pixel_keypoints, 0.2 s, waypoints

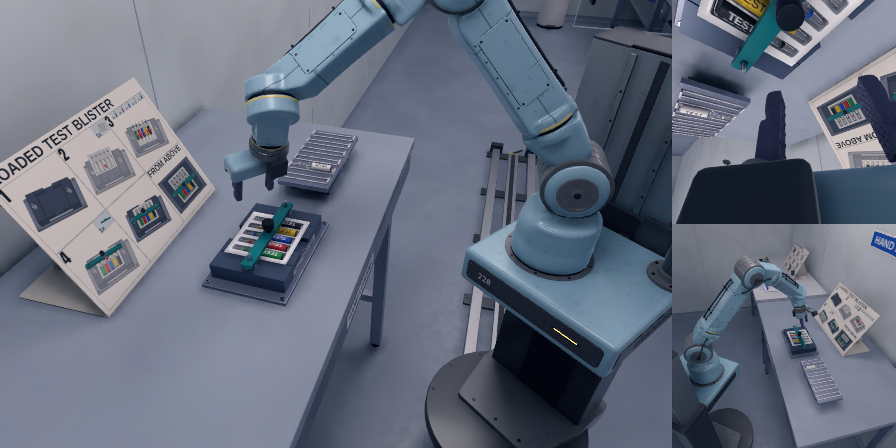R -131 -75 964, -15 62 77, -84 33 -43, 53. Base. Camera 680, 0 -79 -61

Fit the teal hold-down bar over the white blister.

R427347495446410500403431491
